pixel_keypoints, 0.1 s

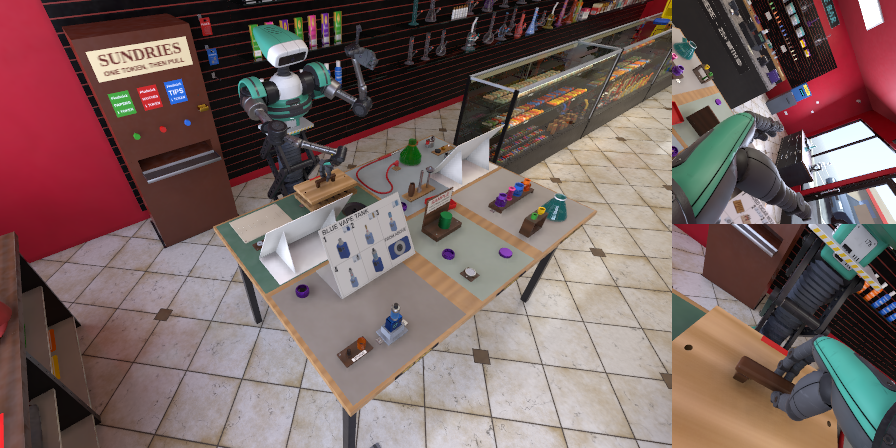R -56 -248 1883, -5 75 66, -57 -56 60, 15, tips 14 31 124, 24 60 125, 6 61 125, -10 43 56, -22 42 51. L 120 -770 1596, -32 51 -80, -93 -34 15, 96, tips 15 12 123, 21 -106 124, 4 -106 125, -13 -107 122, -28 -104 102. Base. Camera 1136, -2 -76 -65

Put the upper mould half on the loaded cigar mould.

R489402502490432504488430499t502522492i498489496m500491495r500500500l501499501 L531244500
